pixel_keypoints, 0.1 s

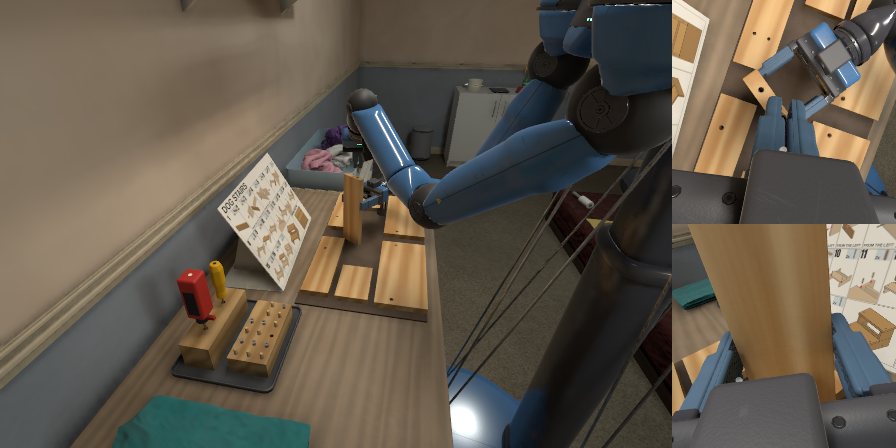R 60 -75 1126, -72 36 -60, -70 -37 61, 72. L 67 -188 1039, 1 48 88, 100 1 -1, 6. Base. Camera 681, 0 -85 -52

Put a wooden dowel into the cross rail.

R540450501526472504508459498 L523370506523411506518411506 B500500500
